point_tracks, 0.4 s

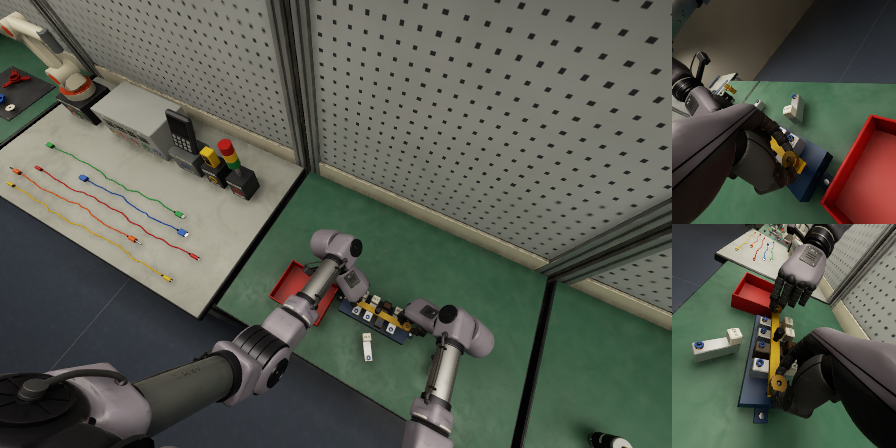R 209 294 857, -9 54 84, -64 -67 37, 9, tips 14 28 124, 22 62 125, 5 43 70, -11 40 62, -27 38 56. L 44 216 894, 7 42 91, -59 -71 38, 9, tips 13 -29 124, 22 -63 125, 5 -44 69, -11 -40 61, -27 -38 55. Base. Camera 1806, 0 -44 -90
0: (420.7, 312.3, 0.757)
1: (410.8, 328.3, 0.852)
2: (403.4, 320.2, 0.863)
3: (0.014, 0.028, 0.124)
4: (0.022, 0.062, 0.125)
5: (0.005, 0.043, 0.070)
6: (-0.011, 0.040, 0.062)
7: (-0.027, 0.038, 0.056)
10: (348.0, 285.6, 0.785)
11: (346.5, 290.7, 0.900)
12: (352.4, 298.5, 0.889)
13: (0.013, -0.029, 0.124)
14: (0.022, -0.063, 0.125)
15: (0.005, -0.044, 0.069)
16: (-0.011, -0.040, 0.061)
17: (-0.027, -0.038, 0.055)
base: (0.000, 0.000, 0.000)

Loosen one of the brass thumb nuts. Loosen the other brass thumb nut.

0: (417.8, 321.8, 0.745)
1: (409.4, 324.0, 0.857)
2: (402.5, 324.1, 0.857)
3: (0.016, 0.044, 0.120)
4: (0.021, 0.050, 0.121)
5: (0.005, 0.043, 0.066)
6: (-0.011, 0.040, 0.058)
7: (-0.027, 0.038, 0.053)
10: (351.9, 276.6, 0.798)
11: (345.4, 293.2, 0.897)
12: (352.0, 293.6, 0.896)
13: (0.017, -0.043, 0.120)
14: (0.021, -0.048, 0.120)
15: (0.005, -0.044, 0.065)
16: (-0.011, -0.041, 0.057)
17: (-0.027, -0.039, 0.053)
